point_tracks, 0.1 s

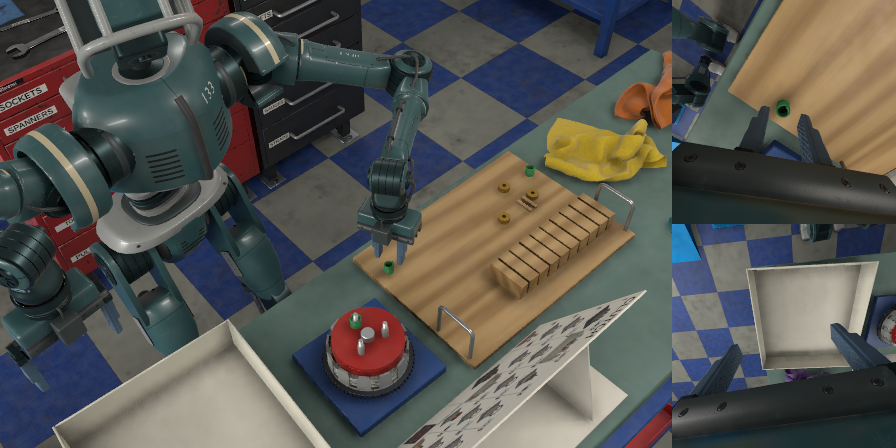R -354 176 1006, 6 66 75, 68 -57 46, 110. L 105 58 1427, 6 67 74, 90 28 -33, 36. Base. Camera 2032, -6 -66 -74
0: (46.4, 299.7, 0.917)
1: (36.3, 382.9, 0.976)
2: (115.9, 320.9, 1.036)
10: (388.3, 210.9, 1.338)
11: (402.1, 257.0, 1.418)
12: (375.5, 248.6, 1.436)
base: (0.000, 0.000, 0.000)

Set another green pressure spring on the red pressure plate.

0: (46.5, 299.7, 0.917)
1: (36.4, 382.8, 0.976)
2: (116.0, 320.9, 1.036)
10: (387.9, 219.9, 1.357)
11: (401.5, 265.0, 1.437)
12: (375.3, 256.6, 1.455)
